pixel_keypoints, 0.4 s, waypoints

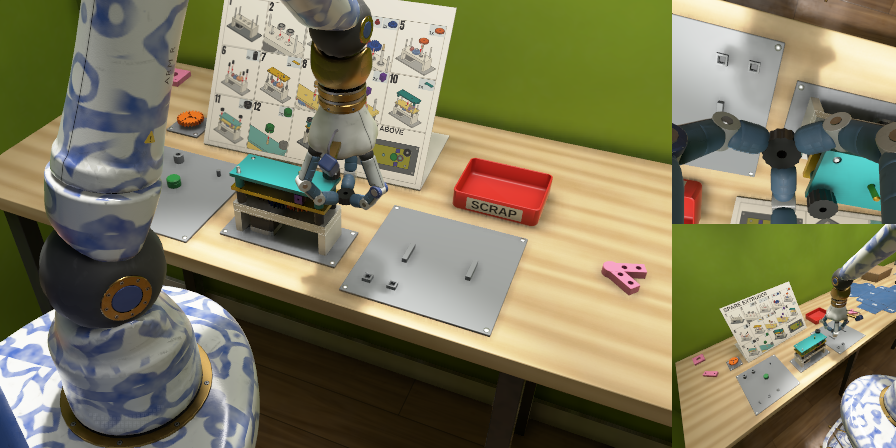R 12 -33 975, 3 79 62, -75 -39 53, 20, tips 0 -19 132, 15 8 132, -15 8 132. Base. Camera 694, -1 -79 -62

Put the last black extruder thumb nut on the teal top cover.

R454306518468420528450420506t500504497i492496496m508496495 B500500500
